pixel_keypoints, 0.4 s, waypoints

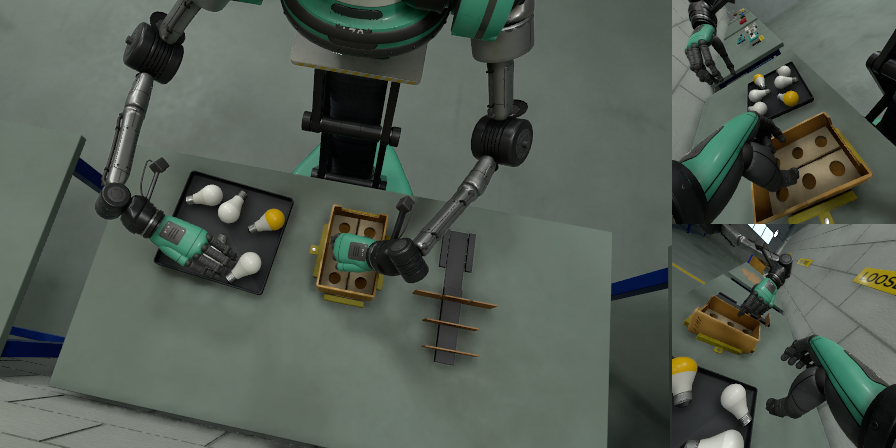R -244 60 936, 34 43 84, 83 29 -48, 64, tips 15 7 125, 21 86 126, 4 87 125, -12 87 122, -28 89 109. L 38 49 998, 6 9 99, 98 17 -7, 28, tips 15 -17 124, 15 -77 125, 7 -43 74, -10 -40 66, -21 -39 59. Base. Camera 1941, -1 -29 -96

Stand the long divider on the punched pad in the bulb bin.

R345505500367532501397553498t500499500i500500500m500500500r500500500l500501500 L515528500532536500500528501t500517501i504485501m498490532r500500500l499500500 B500500500
